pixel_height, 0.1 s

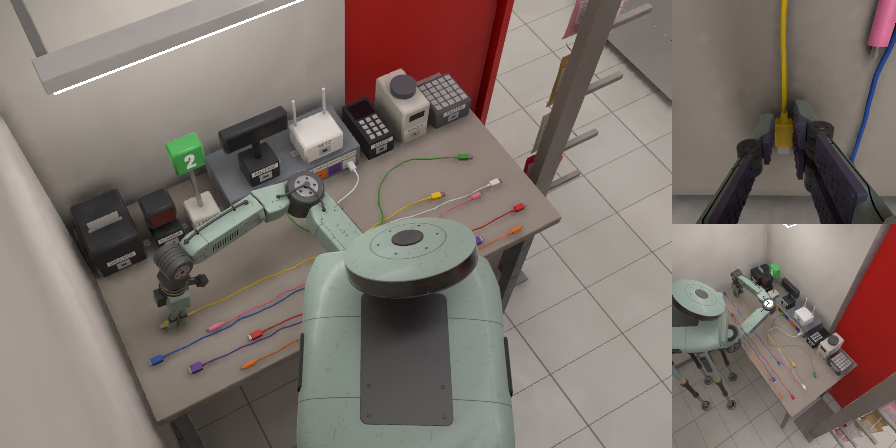R -428 1746 838, -16 98 -9, 49 0 -87, 16. Base. Camera 1771, -1 84 54, 100 1 0

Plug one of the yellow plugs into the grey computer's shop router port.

R172311052500503500484 B500500500
